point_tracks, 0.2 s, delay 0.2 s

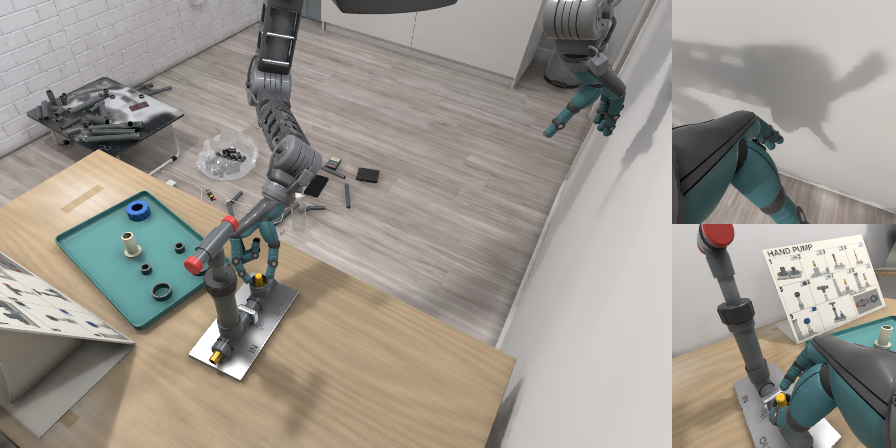R -142 90 851, 15 99 9, -96 16 -23, 14, tips 15 27 124, 16 67 126, 6 44 68, -10 40 62. L 428 -166 822, -11 69 71, -97 9 -24, 96, tips 15 12 123, 21 -106 124, 4 -106 125, -13 -107 122. Base. Camera 766, 5 -70 -71
0: (246.4, 207.6, 0.841)
1: (266.4, 271.0, 0.855)
2: (248.0, 274.4, 0.847)
3: (0.015, 0.027, 0.124)
4: (0.016, 0.067, 0.126)
5: (0.006, 0.044, 0.068)
6: (-0.010, 0.040, 0.062)
10: (614.8, 64.9, 0.736)
11: (550.0, 130.1, 0.808)
12: (605.6, 127.1, 0.836)
13: (0.015, 0.012, 0.123)
14: (0.021, -0.106, 0.124)
15: (0.004, -0.106, 0.125)
16: (-0.013, -0.107, 0.122)
base: (0.000, 0.000, 0.000)

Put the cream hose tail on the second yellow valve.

0: (245.0, 198.6, 0.841)
1: (265.0, 262.0, 0.856)
2: (246.6, 265.4, 0.848)
4: (0.016, 0.068, 0.126)
5: (0.006, 0.043, 0.073)
6: (-0.010, 0.040, 0.065)
